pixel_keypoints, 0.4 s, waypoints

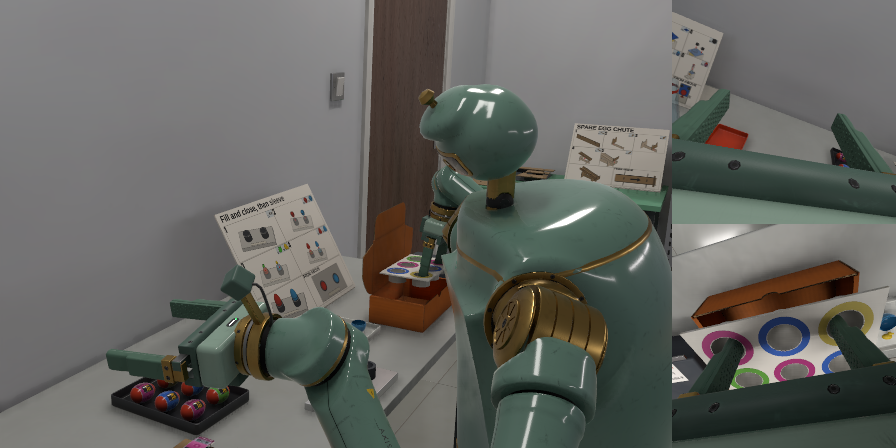R 224 100 1759, -18 94 29, -46 18 -87, 93. L -205 121 836, -93 -4 37, 36 -35 86, 110. Base. Camera 650, 2 -97 -24

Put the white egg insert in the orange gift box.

R599517513596576513580595518 L411677500348622500281705500 B500500500
